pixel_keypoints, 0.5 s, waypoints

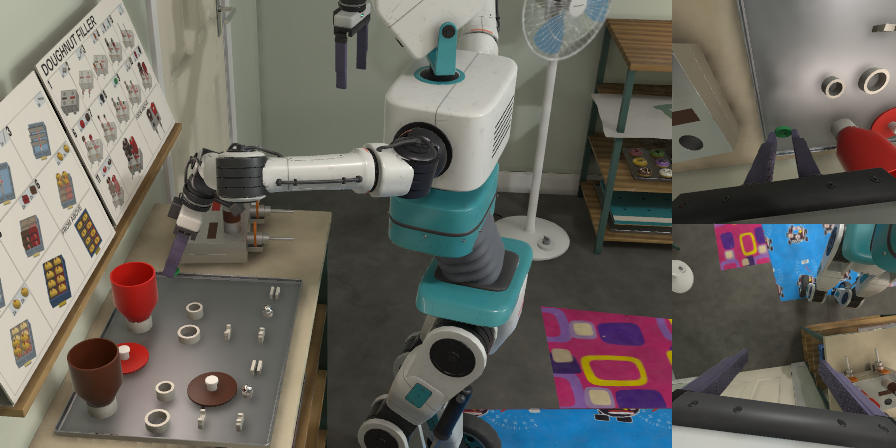R 39 -374 2214, -1 85 52, -37 48 -80, 128. L -354 91 1906, -39 81 44, 1 48 -88, 27. Base. Camera 1128, 1 -85 -52

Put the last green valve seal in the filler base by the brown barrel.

R515205500 L358464503341523525353511516 B500500500
